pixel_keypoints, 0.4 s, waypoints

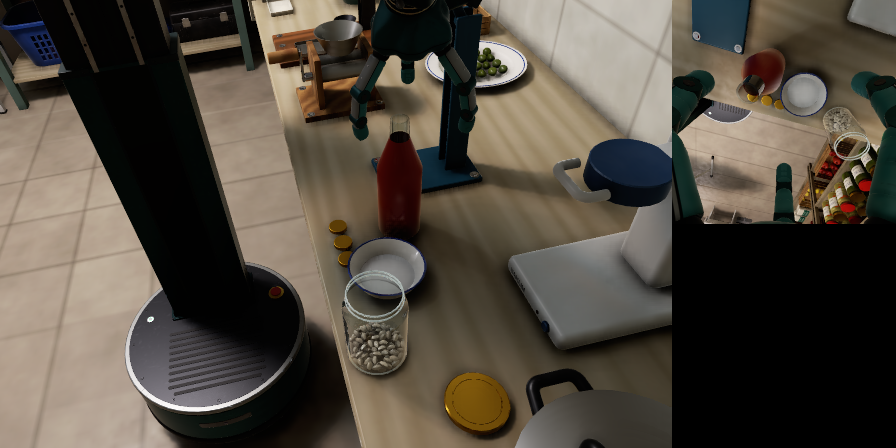R 97 -151 679, 11 66 74, -3 75 -66, 132, tips 0 -76 153, 64 37 153, -64 37 153. Camera 628, -8 -72 -69

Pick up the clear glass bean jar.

R565215438582289436559399477t500502499i499500500m501500500
